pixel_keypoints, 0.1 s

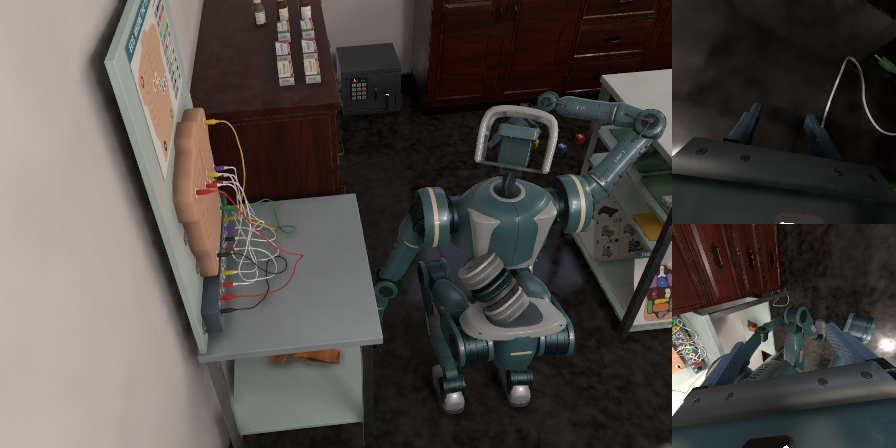R 560 -248 2034, -55 68 49, 79 25 56, 110. L 21 574 2327, -50 74 46, -31 -64 70, 60. Base. Camera 2028, -4 -73 -68

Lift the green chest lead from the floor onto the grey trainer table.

L519690501500705503505731502 B500500500
